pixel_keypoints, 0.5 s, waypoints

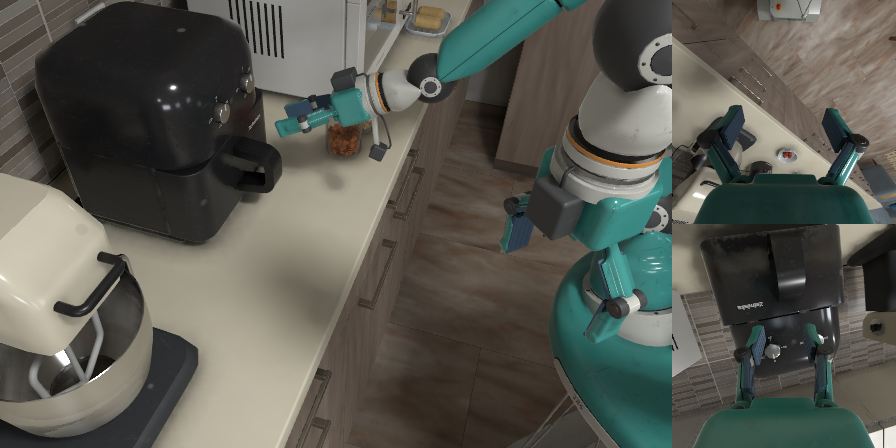R -74 -168 952, -92 20 34, -18 57 -80, 50. L 186 55 509, -1 72 70, 44 63 -64, 96. Camera 737, 1 -72 -70

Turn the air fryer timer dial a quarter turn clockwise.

R508316510445279490428312499 L759433500
